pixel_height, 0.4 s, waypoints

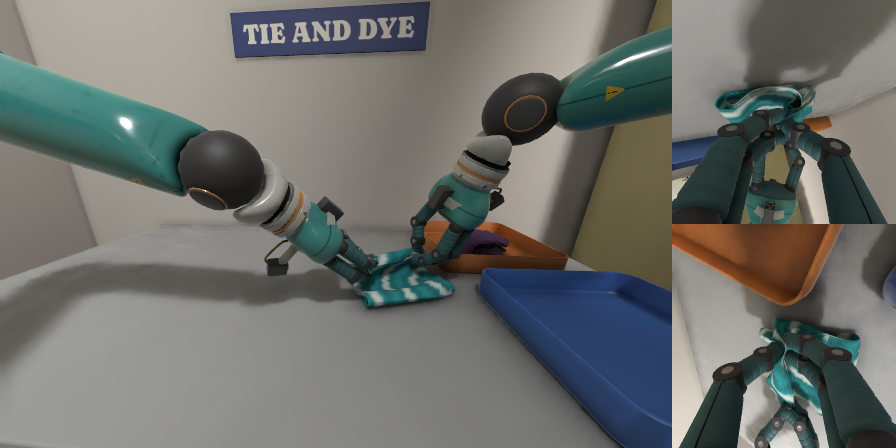R 149 164 361, -24 90 36, 30 42 -85, 0, tips 0 -9 147, 12 6 147, -12 6 148. L 44 162 321, 64 63 44, -33 -30 90, 0, tips 0 4 146, 12 -7 148, -12 1 145. Base. Head 6 17. Camera 208, 0 29 96, 100 0 0

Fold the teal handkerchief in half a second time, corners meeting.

R422257035489500496500t500516492i500489495m500486494 L365266039498501497500t500486493i500514494m500507497 B500500499
